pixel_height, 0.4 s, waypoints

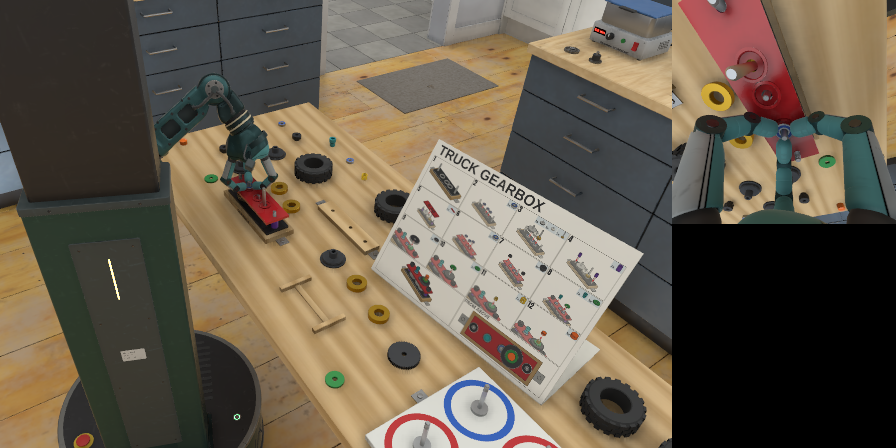R -159 785 1098, 0 100 0, -94 0 33, 16, tips 0 -17 136, 15 8 136, -14 8 136. Base. Camera 836, 3 63 78, 100 -5 0

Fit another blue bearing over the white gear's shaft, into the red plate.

R248184059500500500511t500495500i505502500m495502500 B500500500
